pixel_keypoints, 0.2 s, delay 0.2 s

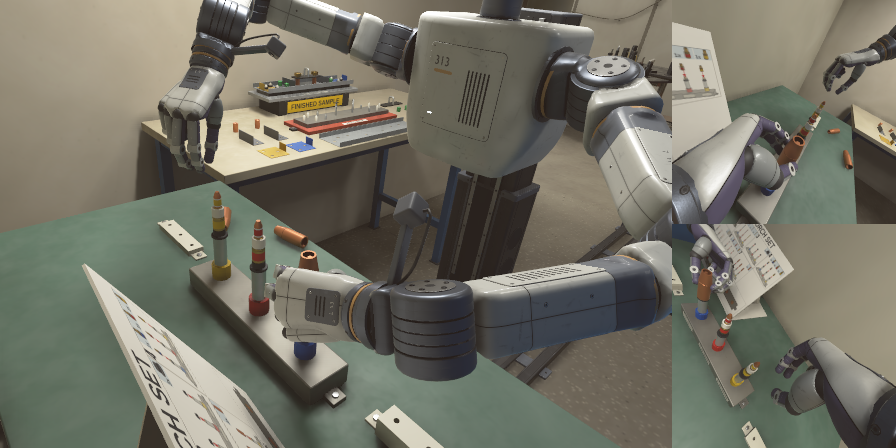R -213 -103 717, -8 88 47, -32 43 -85, 22, tips 15 28 124, 24 65 126, 6 65 125, -9 40 66, -21 39 59. L -34 75 573, -7 5 100, 99 8 7, 19, tips 18 -31 124, 25 -66 125, 5 -64 125, -10 -43 56, -22 -42 51. Base. Camera 502, 7 -88 -48

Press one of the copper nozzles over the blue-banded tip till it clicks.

R360288498371398496358410502t500499499i500500500m500500500r500500500l500500500 L473623520482607515463605517t503462481i496519493m500520490r500500500l501500500 B500500500
